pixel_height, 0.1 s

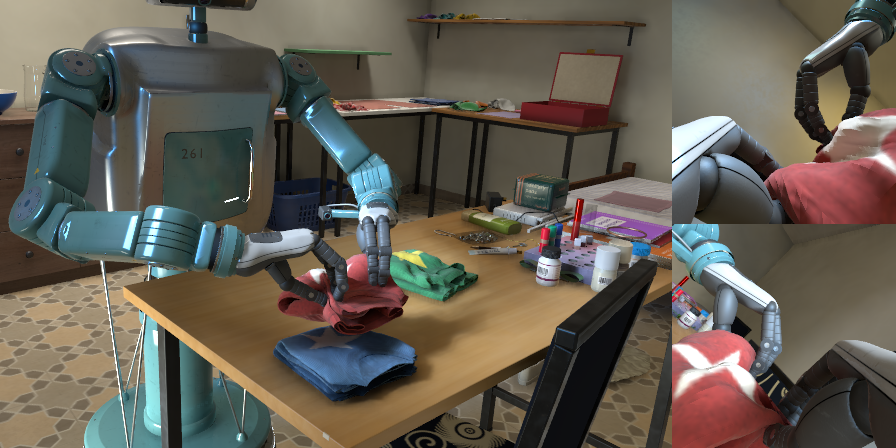R 2 328 788, 60 79 14, 77 -62 17, 3, tips 14 41 123, 16 59 125, 3 59 125. L 70 329 856, 2 79 -61, -3 61 79, 0, tips 16 -43 122, 18 -59 125, 4 -56 124. Base. Camera 440, 1 28 96, 100 -4 0

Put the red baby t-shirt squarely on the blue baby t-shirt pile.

R326300110500502500497t505525488i503480491m501489495 L375284109500502500499t503477489i502521491m500507497 B500500500
